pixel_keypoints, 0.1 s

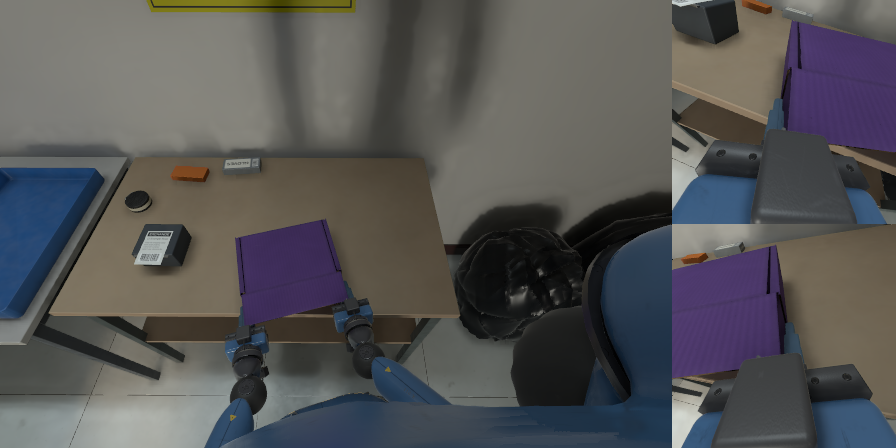R 19 179 863, -24 -56 79, 97 -21 15, 7. L -239 236 824, -25 -56 79, 97 -21 16, 7. Base. Camera 848, 0 -58 -81

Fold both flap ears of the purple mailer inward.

R518646510502594505509592504 L411690508414628501407630503 B500500500
